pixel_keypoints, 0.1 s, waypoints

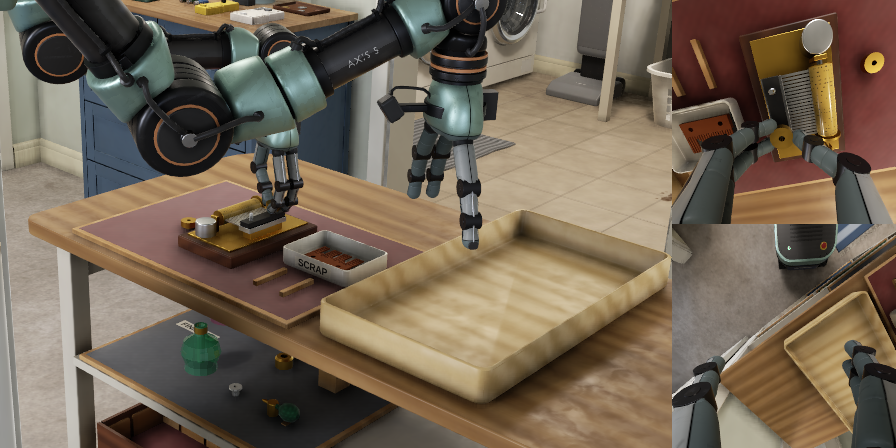R 121 -17 1229, -4 93 38, -26 -37 89, 126, tips 0 -75 146, 12 74 147, -12 74 147. L -97 -38 1732, -4 93 37, -55 -33 77, 17, tips 0 17 145, 12 -16 147, -12 -17 147. Base. Camera 693, 4 -93 -37

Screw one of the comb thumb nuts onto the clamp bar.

R617318501633513500586442500 L441351501439459499438466504t500490496i500510497m500509497 B499501500
